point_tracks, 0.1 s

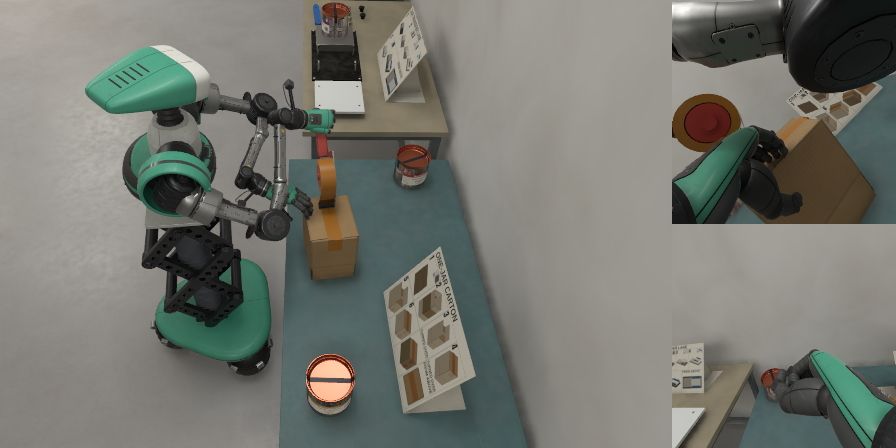R -24 -358 1606, 23 -13 97, 97 6 -22, 0, tips 35 65 102, 21 42 64, 5 40 64, -10 37 61, -23 34 58. L -126 -24 1604, 45 66 60, -86 14 50, 57, tips 15 -11 124, 22 -81 125, 4 -85 125, -12 -84 121, -27 -86 109. Base. Camera 2209, 4 -64 -77
0: (318.7, 113.9, 1.490)
1: (325.1, 117.2, 1.609)
2: (330.8, 117.3, 1.604)
3: (0.035, 0.065, 0.102)
4: (0.021, 0.042, 0.064)
5: (0.005, 0.040, 0.064)
6: (-0.010, 0.037, 0.061)
7: (-0.023, 0.034, 0.058)
10: (279.2, 190.7, 1.533)
11: (288.4, 217.4, 1.623)
12: (307.2, 214.1, 1.585)
13: (0.015, -0.011, 0.124)
14: (0.022, -0.081, 0.125)
15: (0.004, -0.085, 0.125)
16: (-0.012, -0.084, 0.121)
17: (-0.027, -0.086, 0.109)
base: (0.000, 0.000, 0.000)

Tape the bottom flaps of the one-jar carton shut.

0: (318.3, 113.6, 1.514)
1: (324.6, 116.8, 1.632)
2: (330.2, 116.9, 1.628)
3: (0.034, 0.066, 0.102)
4: (0.021, 0.041, 0.063)
5: (0.006, 0.040, 0.064)
6: (-0.010, 0.043, 0.051)
7: (-0.024, 0.040, 0.045)
10: (280.7, 192.7, 1.540)
11: (290.2, 218.9, 1.628)
12: (305.6, 216.8, 1.599)
13: (0.015, -0.010, 0.124)
14: (0.021, -0.081, 0.126)
15: (0.004, -0.070, 0.124)
